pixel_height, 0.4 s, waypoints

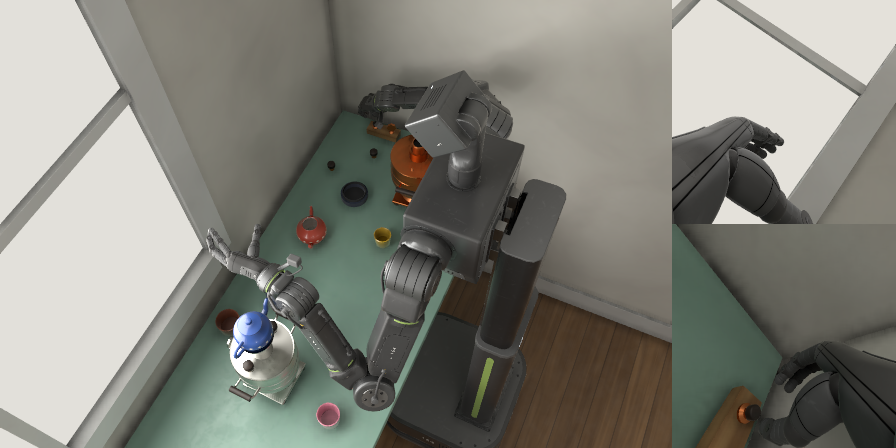R -29 1663 1478, 16 96 24, -84 0 54, 36, tips 13 15 104, 20 63 105, 5 64 105, -9 34 55, -18 33 50. L -321 1164 737, -27 -2 96, 92 30 26, 81, tips 13 10 103, 18 -89 104, 3 -90 105, -11 -90 102, -24 -88 86. Base. Camera 1748, -8 84 54, 100 9 0

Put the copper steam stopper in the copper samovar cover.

R373121053500500500485t500508500i500491500m500491500r500500500l500500500 L234230585500500500500 B500500500
